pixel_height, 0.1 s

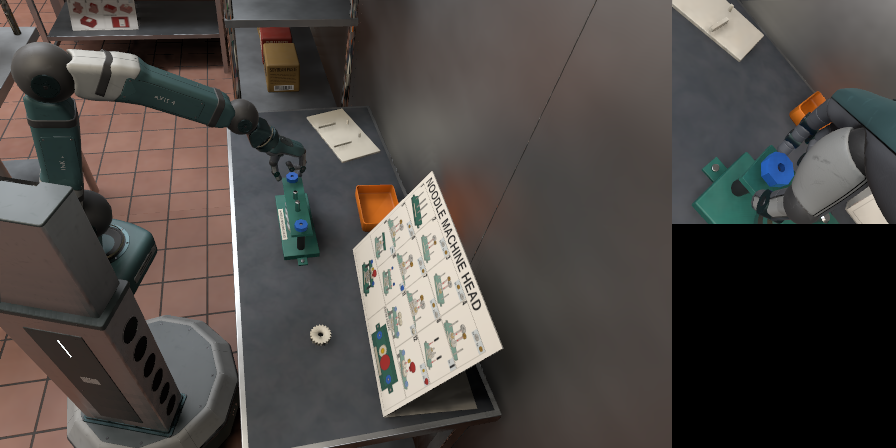R -69 774 883, 0 100 0, 93 0 37, 25, tips 15 19 124, 15 75 126, 6 44 74. Base. Camera 883, 5 73 68, 100 -7 0

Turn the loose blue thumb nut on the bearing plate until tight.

R287176110500502499499t500500500i499499500m500500500 B500500500
